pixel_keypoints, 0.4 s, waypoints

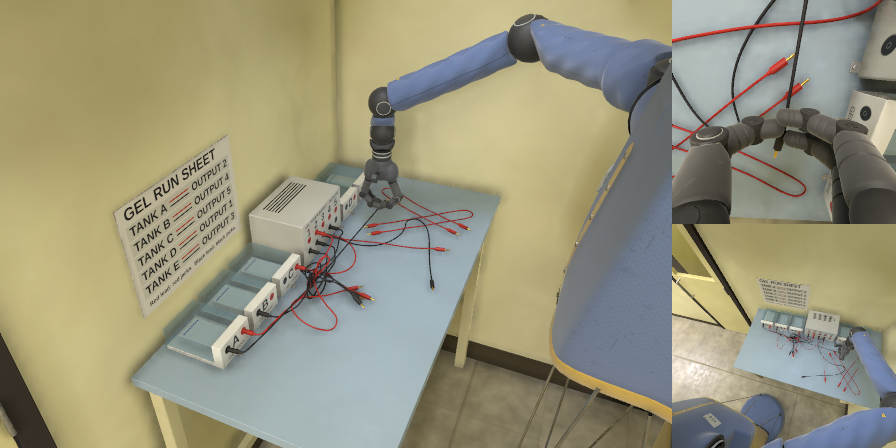R 145 -58 1798, 2 84 55, -91 -21 35, 0, tips 0 -11 159, 15 0 158, -15 11 161. Base. Camera 1016, -2 -83 -55

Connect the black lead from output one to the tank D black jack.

R544424500546473500540471500t500508495i500497499m500491496 B500500499
